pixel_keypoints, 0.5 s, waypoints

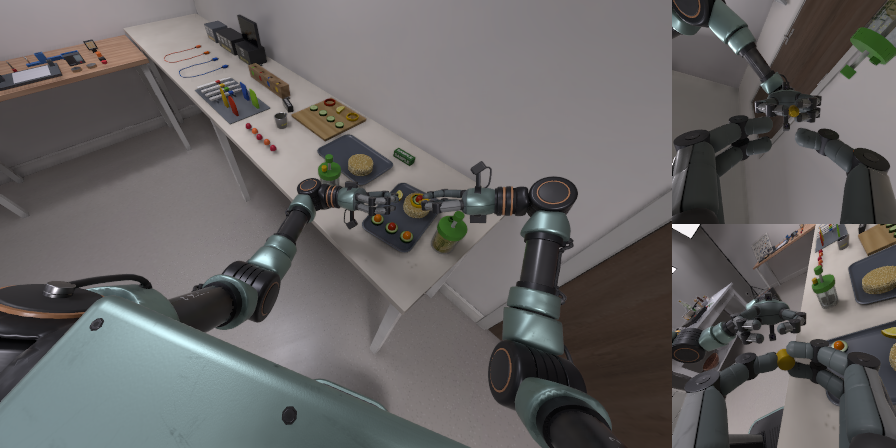R 203 -51 610, -85 -3 52, 50 -29 82, 7, tips 0 -13 129, 12 11 130, -12 11 131. L 147 -53 619, 91 11 -40, 42 -32 85, 22, tips 0 20 130, 12 -19 131, -12 -20 131. Base. Head 20 53. Camera 684, 0 -60 -80

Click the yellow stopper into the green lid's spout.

R653422505606462571611460552t500503498i500496498m500497499 L514461501561462495558468505t500500500i500500500m500500499 B500500500 E500500
